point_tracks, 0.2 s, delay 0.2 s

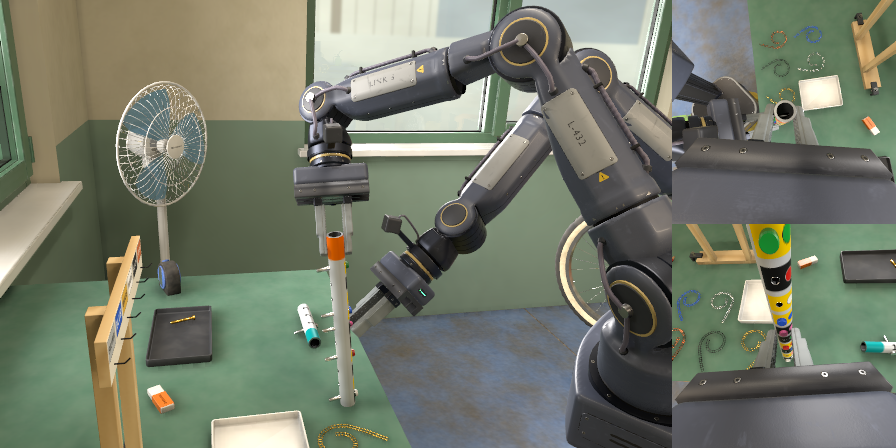R 32 156 883, -74 68 -1, -31 -32 89, 19. L 0 34 830, 6 97 -25, -100 7 2, 25. Camera 582, 4 -94 -33
0: (411.7, 270.5, 0.884)
1: (359.9, 328.5, 0.865)
2: (351.3, 316.5, 0.900)
10: (329.7, 169.1, 0.860)
11: (319.7, 246.8, 0.831)
12: (350.0, 244.7, 0.830)

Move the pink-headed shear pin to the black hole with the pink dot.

0: (414.1, 270.0, 0.886)
1: (362.4, 327.9, 0.867)
2: (353.6, 315.7, 0.902)
10: (330.1, 175.3, 0.862)
11: (328.8, 252.6, 0.833)
12: (342.6, 251.6, 0.833)
